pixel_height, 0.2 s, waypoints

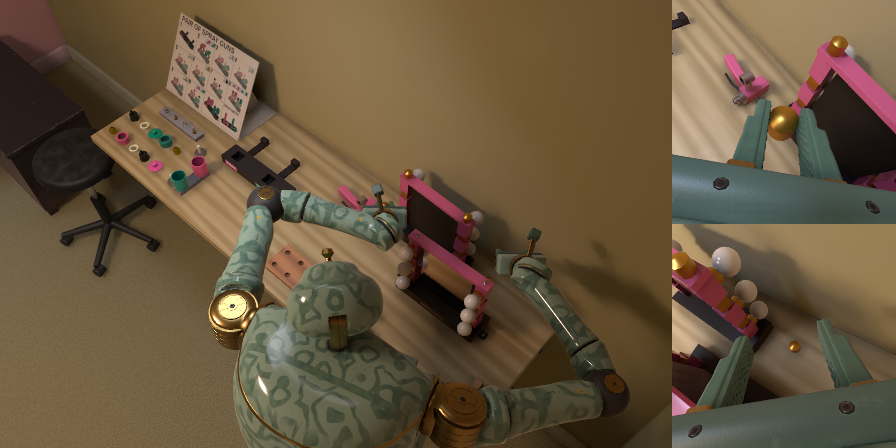R 404 1369 890, 4 67 74, 100 0 -6, 56. L 83 1338 1030, 5 57 82, 100 -1 -6, 24. Base. Camera 1641, -3 81 59, 100 3 0

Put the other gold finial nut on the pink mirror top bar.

R511253272500500500500 L383205303500500500477 B501493537
